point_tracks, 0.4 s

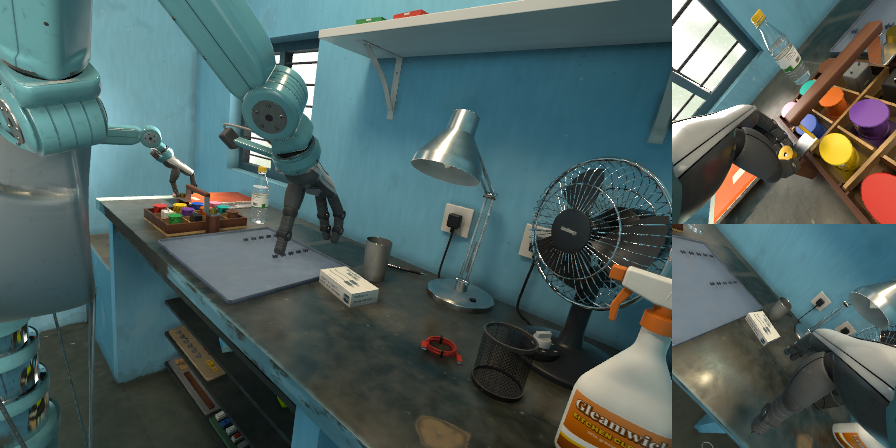R -46 26 550, -13 96 26, 60 -13 79, 96, tips 15 -12 123, 21 106 124, 4 106 125. L -568 -112 1273, -14 96 25, -79 4 -61, 18, tips 16 -31 124, 21 -64 125, 3 -65 125. Base. Camera 376, 13 -96 -25
0: (315.2, 163.8, 0.520)
1: (280.0, 245.4, 0.504)
2: (328.6, 233.5, 0.596)
3: (0.015, -0.012, 0.123)
4: (0.021, 0.106, 0.124)
5: (0.004, 0.106, 0.125)
10: (182.6, 160.3, 1.243)
11: (176.1, 192.7, 1.261)
12: (187.1, 192.8, 1.285)
13: (0.016, -0.031, 0.124)
14: (0.021, -0.064, 0.125)
15: (0.003, -0.065, 0.125)
base: (0.000, 0.000, 0.000)

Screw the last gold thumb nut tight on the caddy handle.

0: (315.3, 163.8, 0.520)
1: (280.1, 245.4, 0.504)
2: (328.7, 233.4, 0.596)
10: (182.3, 160.1, 1.243)
11: (178.4, 192.2, 1.274)
12: (184.7, 193.1, 1.274)
13: (0.016, -0.040, 0.121)
14: (0.021, -0.059, 0.123)
15: (0.004, -0.061, 0.124)
